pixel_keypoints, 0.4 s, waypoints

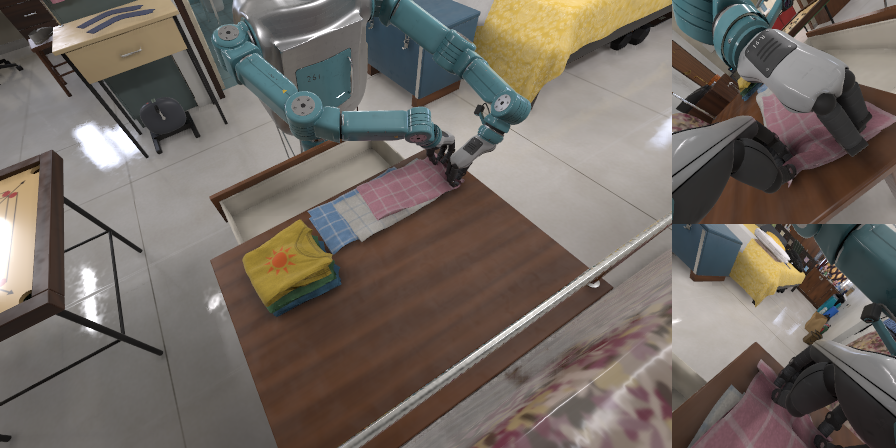R 309 -193 952, 14 57 81, 85 -49 20, 0, tips 16 42 122, 21 57 124, 4 58 124. L 350 -131 900, 11 59 80, 86 -47 23, 0, tips 16 -43 122, 21 -57 124, 4 -58 124. Base. Camera 1430, -12 -58 -81

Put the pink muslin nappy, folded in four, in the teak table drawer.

R605354492595406492603399494t501512496i499490497m501496499 L628381493t501490496i500508497m500503498 B500500500
